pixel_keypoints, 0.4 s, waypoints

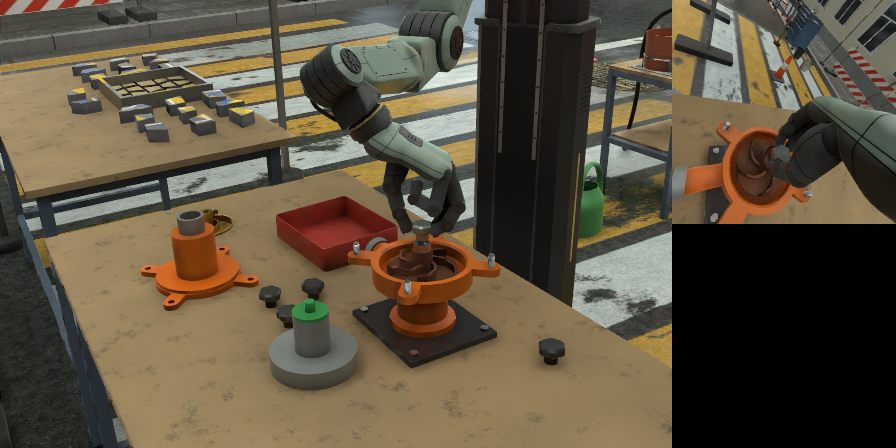R 130 -2 1153, 5 91 41, 98 2 -18, 26, tips 19 33 148, 30 77 150, 8 77 149, -13 52 67. Base. Camera 1440, -5 -91 -41

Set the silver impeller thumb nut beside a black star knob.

R586372494576485493596486495t502518495i499491498m500493498r500500500
